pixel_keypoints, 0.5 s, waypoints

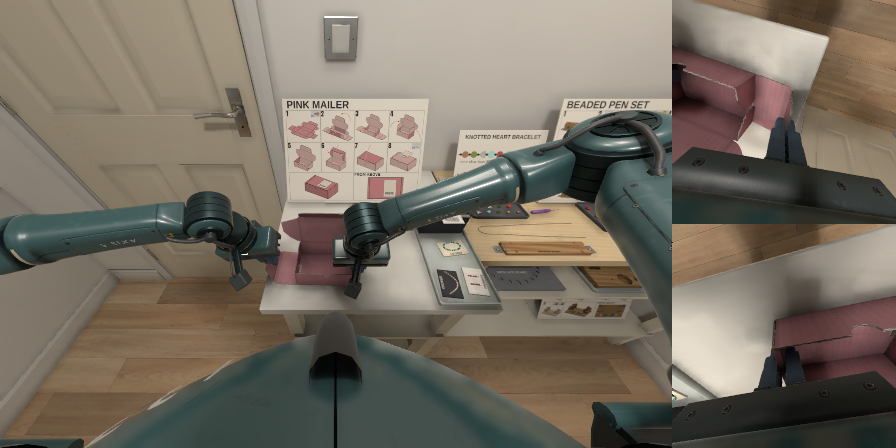R 52 104 538, 3 49 87, -100 2 3, 7. L -151 84 524, 20 46 86, -98 13 16, 2. Base. Head 0 46. Camera 476, 0 -70 -72

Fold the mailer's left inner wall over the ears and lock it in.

R524536509525565507517565506 L422501431442538446447537450 B500500500
